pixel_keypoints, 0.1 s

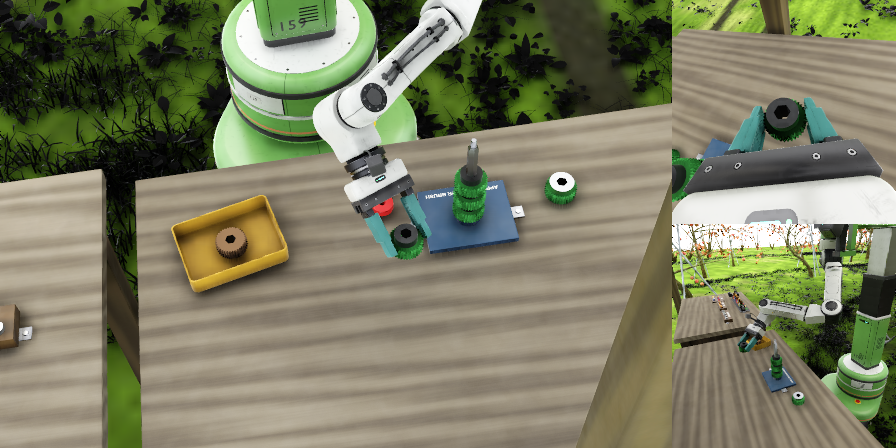R 113 26 1620, 46 88 6, -85 46 -25, 55. Base. Camera 1522, -6 -56 -83

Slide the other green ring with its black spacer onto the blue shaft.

R541391486594476486560507486 B500500500
